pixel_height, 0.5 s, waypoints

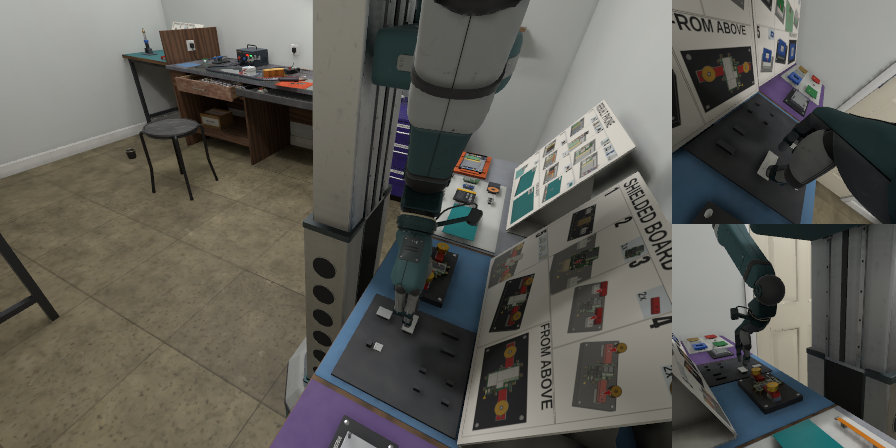R 147 439 362, 12 99 -8, -46 -1 -89, 15, tips 15 26 124, 15 68 126, 6 43 75. Base. Camera 483, 2 58 81, 100 -4 0

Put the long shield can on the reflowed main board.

R409316031500500500499t500500500i500500500m500500500 B500500500
